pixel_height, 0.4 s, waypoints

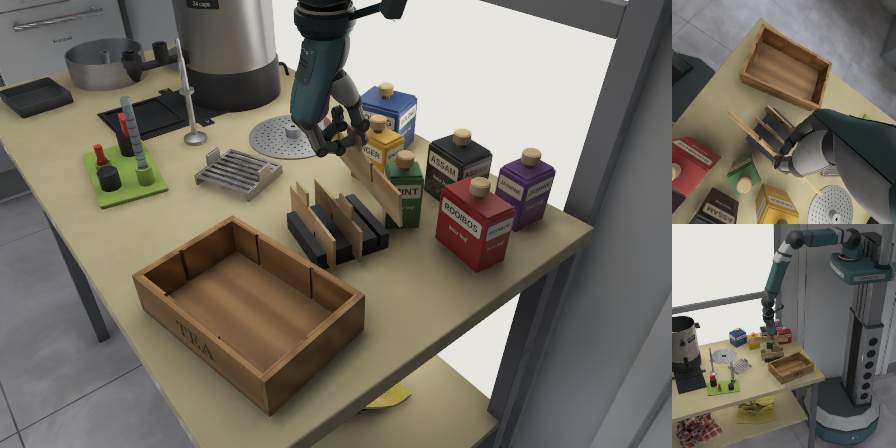R 24 329 585, 54 80 27, -72 60 -36, 0, tips 16 45 123, 18 56 109, 6 44 74. Camera 473, 0 62 79, 100 1 0

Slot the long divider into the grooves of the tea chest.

R313144172500484499500t503516493i501495499m500500500
